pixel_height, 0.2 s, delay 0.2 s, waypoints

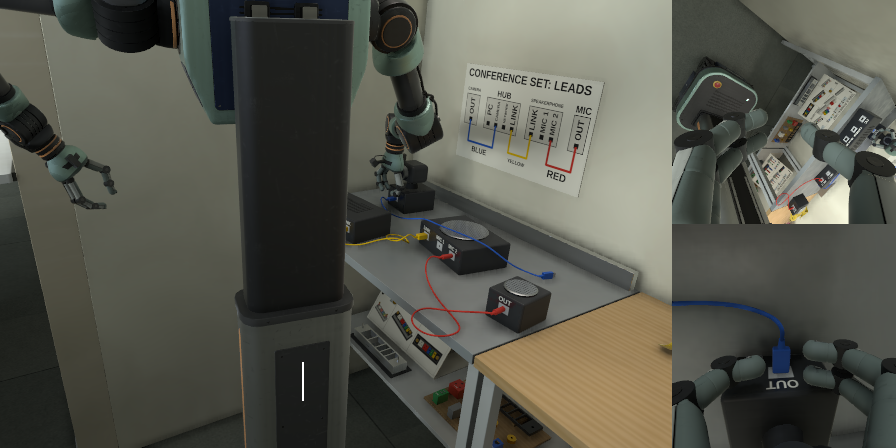R 191 547 1577, -4 99 12, -47 -12 87, 30, tips 0 -24 129, 12 23 131, -12 23 130. L -551 431 1154, 49 81 31, 39 -52 76, 30, tips 0 24 146, 12 -23 147, -12 -23 147. Base. Camera 608, 1 39 92, 100 -3 0

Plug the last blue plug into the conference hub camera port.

R387171133489500495499t500499501i500500500m500501500 L103196177500500500499t500500500i500500500m500500500 B500500500
